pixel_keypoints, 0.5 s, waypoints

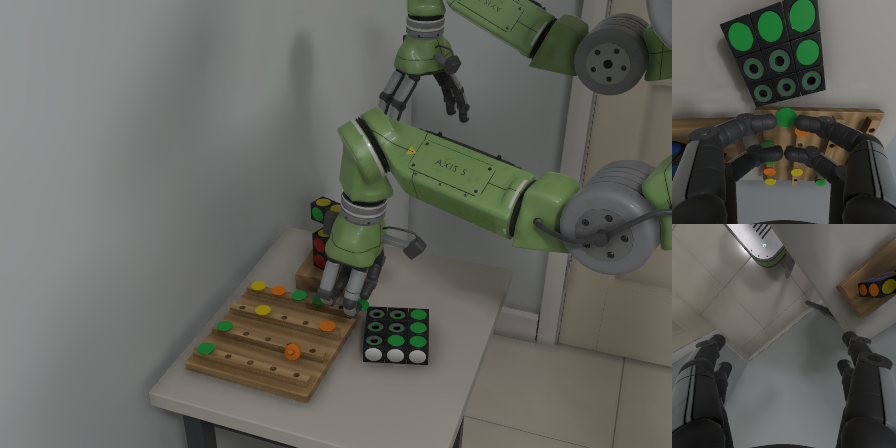R 144 -173 1345, 2 86 52, -88 27 -40, 126, tips 18 -74 147, 18 74 147, -18 74 147, -18 -74 147. L 17 108 1129, -11 82 56, -38 49 -78, 16, tips 18 17 131, 18 -15 131, -18 -8 128, -18 8 129. Base. Camera 1518, -2 -85 -52

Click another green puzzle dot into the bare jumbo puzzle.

R587242500619331500547359500m500500500 L559524493544634499550620489t500497499i500504498m500498501r500502501 B500500500
